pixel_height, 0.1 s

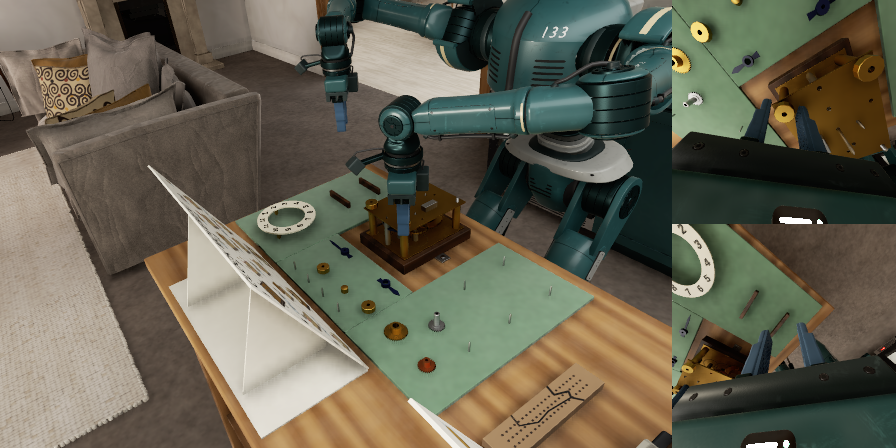R -31 451 1091, 0 100 1, 10 -1 99, 34. L 76 524 758, 0 100 0, 17 0 99, 34. Base. Camera 621, -6 56 83, 99 10 0

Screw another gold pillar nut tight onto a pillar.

R341121170 L403222097500496500505 B500500500
